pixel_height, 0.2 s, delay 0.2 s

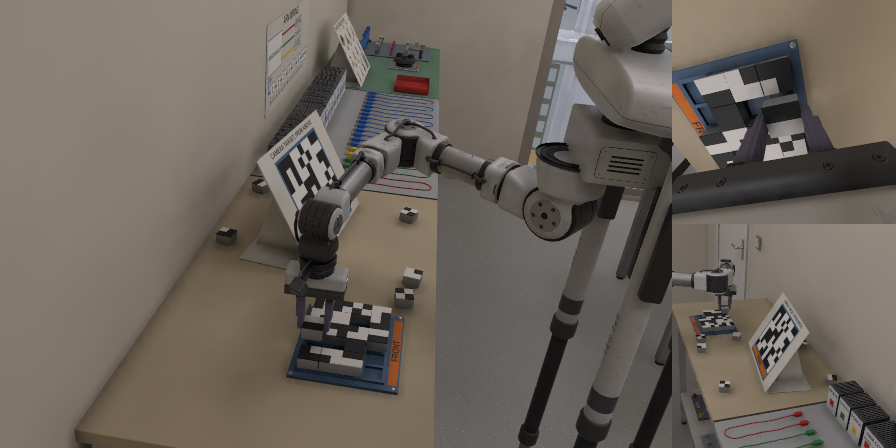R 13 739 987, 1 100 0, -99 1 15, 40. Base. Camera 818, 3 47 88, 100 -7 0

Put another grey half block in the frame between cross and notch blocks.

R313324072500500500490
